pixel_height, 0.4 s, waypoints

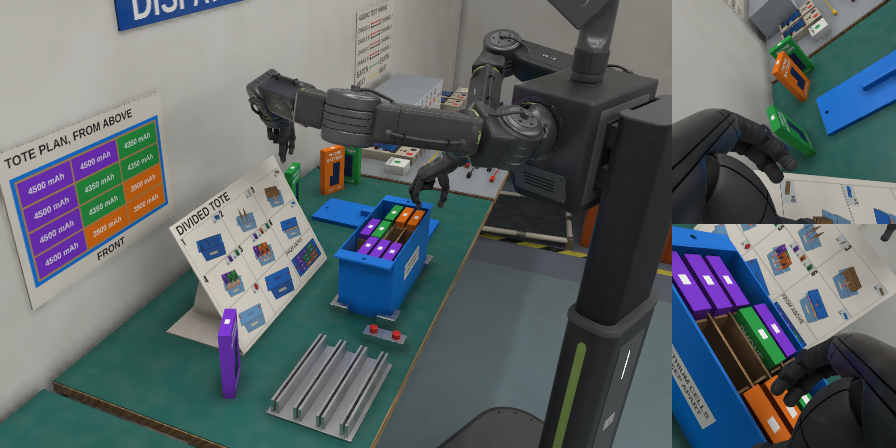R 229 635 1312, 1 100 0, -100 1 2, 36, tips 12 14 105, 20 64 106, 6 63 105, -9 33 55, -18 32 50. L -109 536 1357, 0 100 0, -14 0 -99, 36, tips 12 -15 104, 20 -64 105, 5 -63 105, -8 -34 55, -18 -33 50. Base. Camera 839, 1 47 88, 100 -2 0

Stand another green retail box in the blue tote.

R428202203500500500500i500500500m500500500r500500500l501500499 L284153302500500500501t500501500i500500500m500500500r500500499l500500500 B518423639
